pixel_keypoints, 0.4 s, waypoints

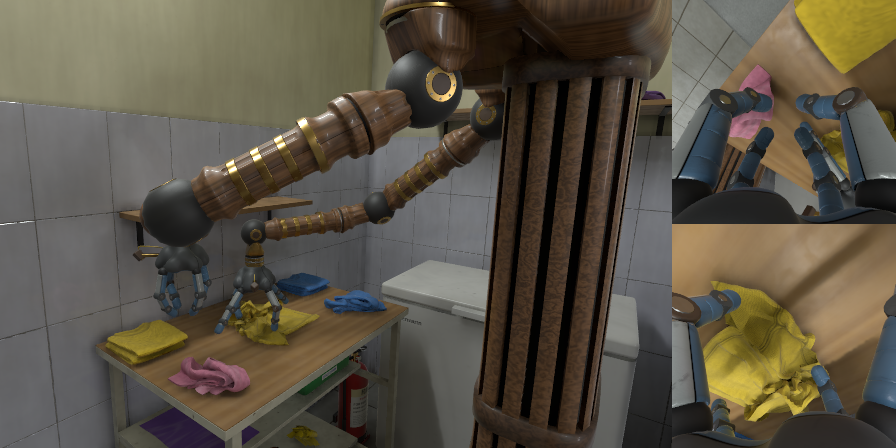R -259 305 1260, -2 99 17, -83 -11 54, 134, tips 0 -81 179, 146 0 158, 0 72 179, -146 0 157. L -408 222 1063, -2 99 17, -81 -12 57, 49, tips 0 34 179, 34 0 179, 0 -34 179, -34 0 179. Base. Camera 592, 3 -98 -17

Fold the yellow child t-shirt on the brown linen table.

R418587500433648505406633495t500513500i500500500m500481500r500500500 L347557499343616497356625502i500500500m500500500r501500499 B500500500
